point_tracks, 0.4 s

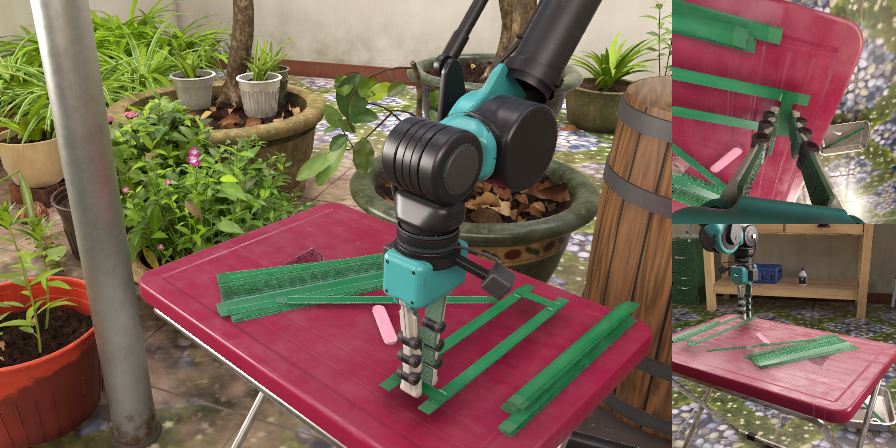R 95 169 739, 1 91 42, -71 30 -64, 15. Camera 1005, -1 -91 -42
0: (424.0, 280.1, 0.689)
1: (428.2, 365.7, 0.750)
2: (408.8, 379.5, 0.728)

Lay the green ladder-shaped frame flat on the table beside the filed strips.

0: (421.2, 293.9, 0.698)
1: (424.7, 378.0, 0.758)
2: (407.5, 390.5, 0.738)
